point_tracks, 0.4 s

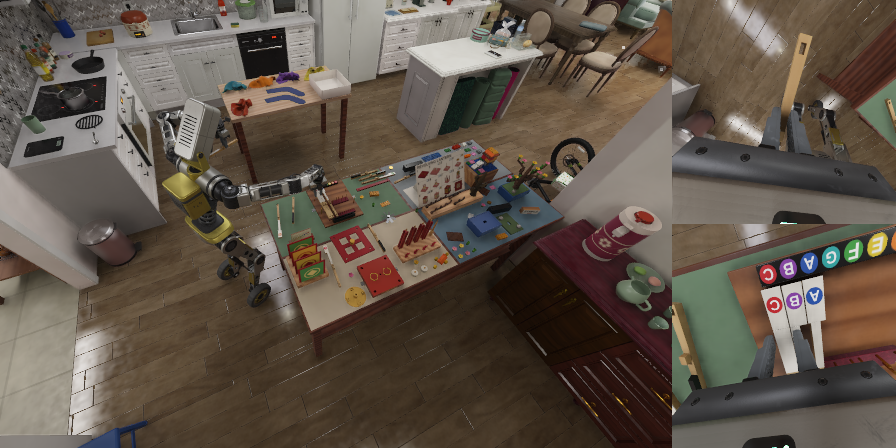R -117 -197 1834, -2 60 80, 91 -32 27, 26. L -692 -492 1750, -3 60 80, 78 51 -35, 11. Base. Camera 1407, 3 -60 -80
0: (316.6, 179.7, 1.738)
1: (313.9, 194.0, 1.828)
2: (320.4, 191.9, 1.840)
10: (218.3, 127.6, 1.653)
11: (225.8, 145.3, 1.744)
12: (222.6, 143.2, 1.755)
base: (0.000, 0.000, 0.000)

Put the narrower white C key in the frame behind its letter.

0: (316.5, 176.4, 1.714)
1: (313.8, 191.0, 1.803)
2: (320.4, 189.0, 1.815)
10: (218.3, 127.6, 1.653)
11: (225.2, 144.9, 1.746)
12: (223.2, 143.6, 1.753)
